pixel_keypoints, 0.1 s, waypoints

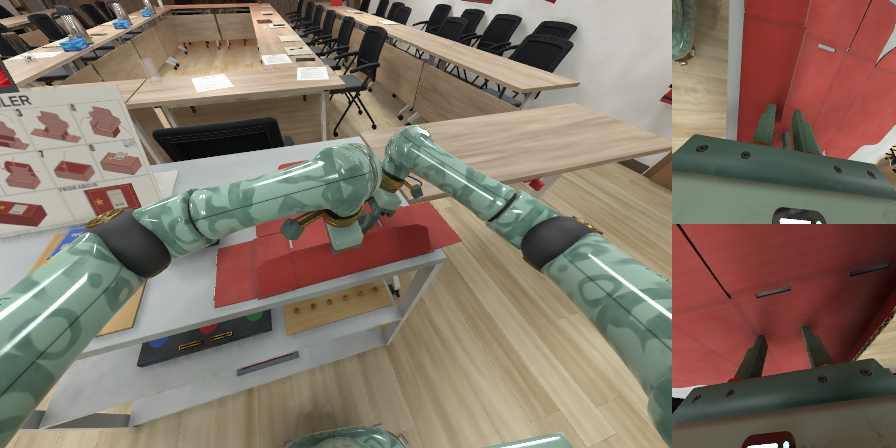R 55 -4 566, -42 70 58, 31 71 -63, 50. L -3 32 471, -8 44 89, -29 -87 41, 24. Base. Head -8 48. Camera 437, 0 -67 -75

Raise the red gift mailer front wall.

R545446516515486518527518511 L500478548494509535500539525 B500500500 E501500
